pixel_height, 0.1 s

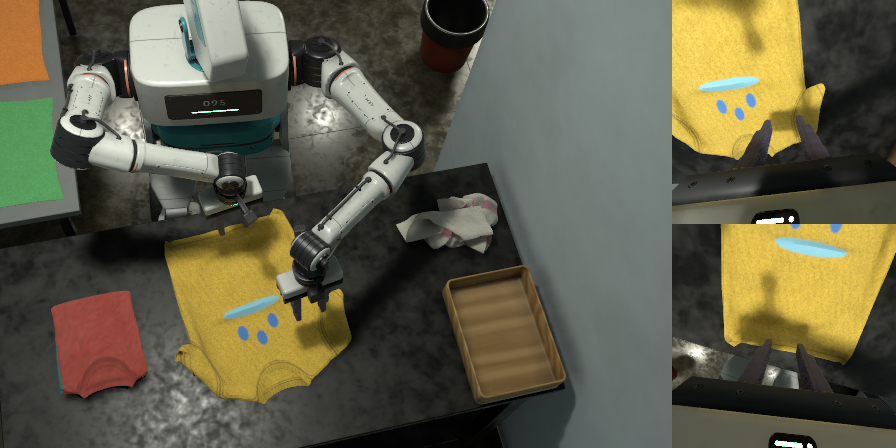R -100 1813 846, 0 100 0, -92 0 -39, 46. L 76 1795 641, 5 99 -11, 92 0 39, 46. Base. Camera 1882, 7 90 43, 100 -7 0

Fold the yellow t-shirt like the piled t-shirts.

R241224061500499500500 L312326077497499499500 B500500500
